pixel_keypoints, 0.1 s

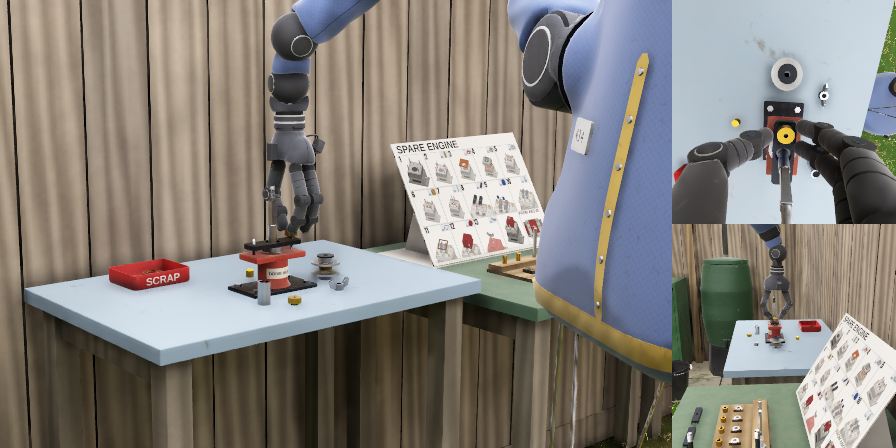R -87 -5 2112, 1 99 15, 64 11 -76, 28, tips 0 -26 177, 15 24 178, -15 25 178. Base. Camera 1322, 1 -98 -19

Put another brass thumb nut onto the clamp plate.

R458390494450480495467486493t500499500i500500500m500500500
